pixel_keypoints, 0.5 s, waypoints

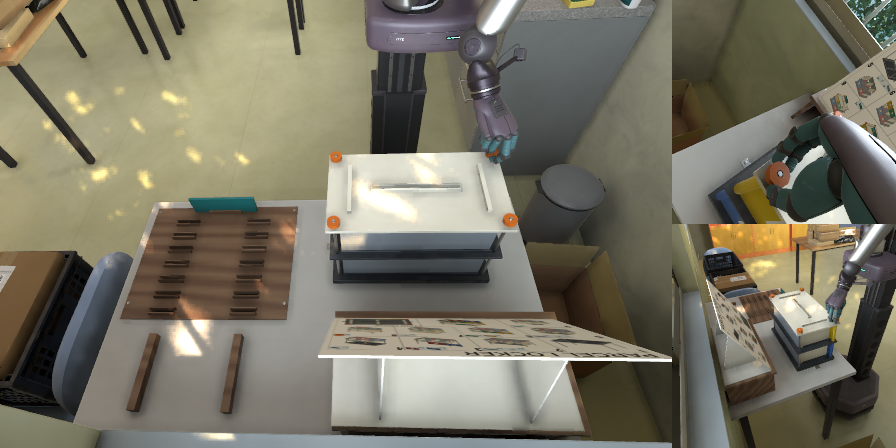R 360 -167 900, 6 57 82, 43 73 -54, 20, tips 15 28 124, 24 63 125, 6 62 125, -10 42 56, -22 42 51. Base. Camera 917, -6 -57 -82

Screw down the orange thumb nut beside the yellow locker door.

R669327502656386496650394509t502518495i498493497m500494497r500502499l501499500 B500500500
